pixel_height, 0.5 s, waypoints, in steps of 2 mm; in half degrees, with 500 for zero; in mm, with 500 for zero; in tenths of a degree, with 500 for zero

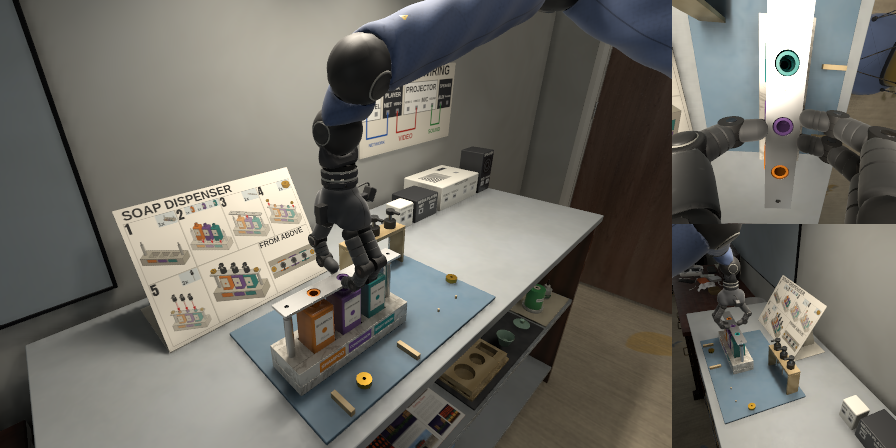R 3 359 544, 1 100 -1, 66 -2 -75, 32, tips 0 -29 159, 15 25 160, -15 25 160. Base. Camera 1341, -1 42 91, 100 3 0

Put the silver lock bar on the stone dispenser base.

R343281485500500500485t500506497i500495498m500494498 B500500500
